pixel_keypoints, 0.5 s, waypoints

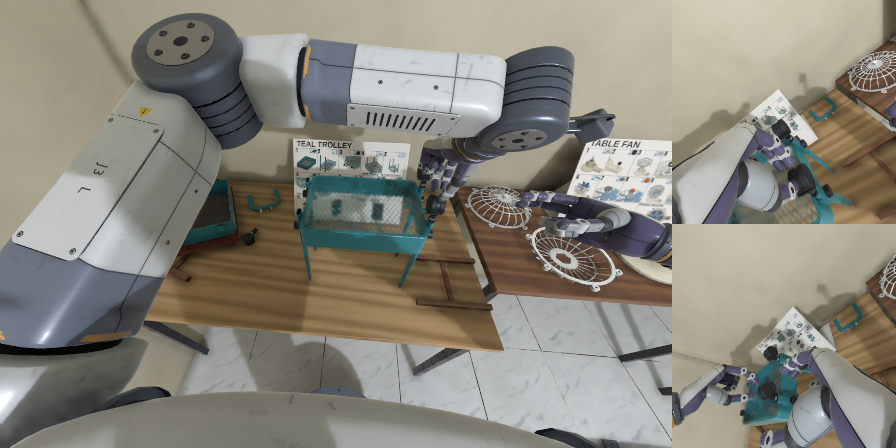R 359 -22 386, -100 -6 5, 8 -49 87, 79, tips 15 0 124, 24 93 125, 6 94 126, -10 40 66, -22 39 60. L 207 -68 436, 0 65 76, -8 76 -65, 17, tips 15 -31 124, 24 -63 125, 6 -63 125, -10 -40 66, -22 -39 59. Base. Head 5 49. Camera 678, 0 -65 -76

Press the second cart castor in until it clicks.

R779486500730502493686462505t500499500i500500500m500501500r500500500l500500500 L629371533605466523601445529t500500500i500500500m500500500r500500500l500500500 B500500500 E500500
